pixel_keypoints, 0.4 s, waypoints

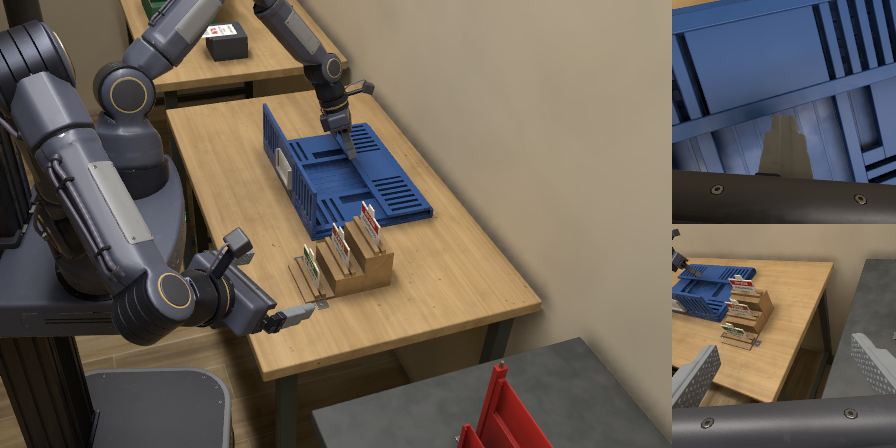R -84 81 969, 52 -4 86, 71 58 -40, 110. L 38 -173 1751, 31 83 46, 0 49 -87, 0. Base. Camera 1024, 5 -78 -62

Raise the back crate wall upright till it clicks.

R380604500406545500471632500 L489349506512411507512405506 B500500500
